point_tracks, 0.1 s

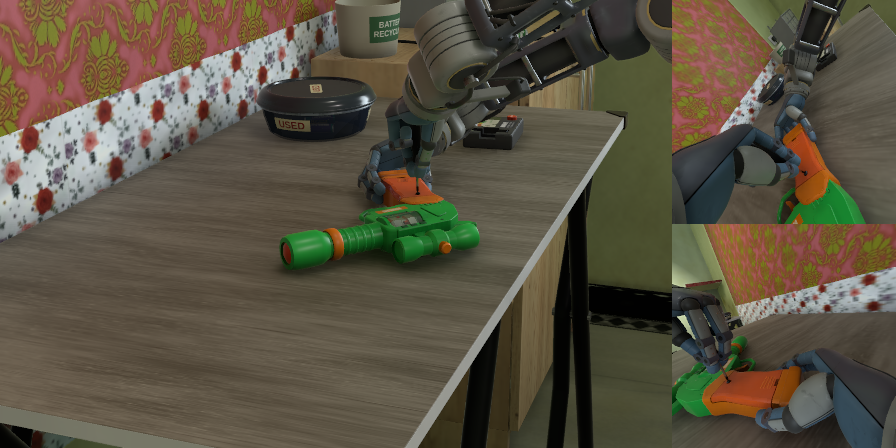R 81 -43 1418, 10 72 -69, -100 5 -8, 42, tips 12 10 105, 20 65 105, 5 65 106, -9 36 47. L 99 -68 1335, 2 87 49, 37 44 -81, 0, tips 12 -38 104, 20 -42 105, 5 -41 104, -8 -36 47. Camera 446, -2 -94 -33
0: (387.1, 127.1, 1.501)
1: (423.6, 188.0, 1.421)
2: (374.9, 190.5, 1.415)
3: (0.012, 0.010, 0.105)
4: (0.020, 0.065, 0.105)
5: (0.005, 0.065, 0.106)
6: (-0.009, 0.036, 0.047)
10: (420.3, 71.7, 1.277)
11: (422.1, 169.7, 1.327)
12: (414.8, 163.0, 1.343)
13: (0.012, -0.038, 0.104)
14: (0.020, -0.042, 0.105)
15: (0.005, -0.041, 0.104)
16: (-0.008, -0.036, 0.047)

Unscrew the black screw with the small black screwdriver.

0: (387.2, 126.8, 1.501)
1: (418.0, 188.0, 1.420)
2: (380.7, 189.9, 1.416)
3: (0.013, 0.027, 0.103)
4: (0.019, 0.057, 0.104)
5: (0.005, 0.057, 0.104)
10: (425.3, 87.6, 1.285)
11: (426.3, 184.8, 1.334)
12: (415.8, 178.7, 1.348)
13: (0.014, -0.048, 0.101)
14: (0.018, -0.037, 0.103)
15: (0.005, -0.038, 0.102)
